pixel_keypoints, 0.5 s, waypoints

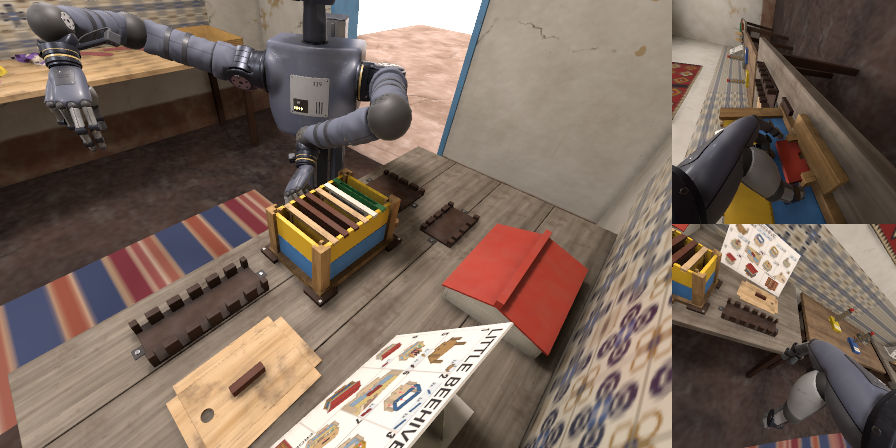R -537 -204 694, -4 74 68, 39 64 -67, 87, tips 15 -4 125, 24 97 126, 6 97 125, -10 40 66, -21 39 60. L -82 -28 891, 42 89 19, 71 -45 53, 54, tips 15 0 124, 15 -94 126, 6 -43 71, -10 -40 62, -21 -39 56. Base. Camera 635, 4 -74 -67

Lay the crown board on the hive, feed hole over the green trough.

R236282500t500500500i500500500m500500500r500500500l501500500 L449401468479451472456469465t500500500i500500500m500500503r500500504l500500503 B500500500
